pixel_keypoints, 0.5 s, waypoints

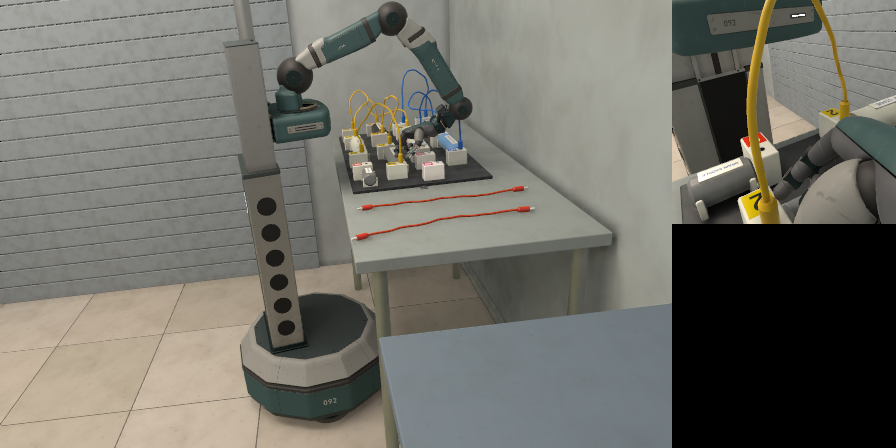R 218 -227 1718, -45 87 -19, -72 -24 65, 14, tips 16 26 124, 15 68 125, 6 43 74. Base. Camera 1371, -10 -92 -39

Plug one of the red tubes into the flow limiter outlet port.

R592303499582348496576347493t500502499i500498499m500500500 B500500500
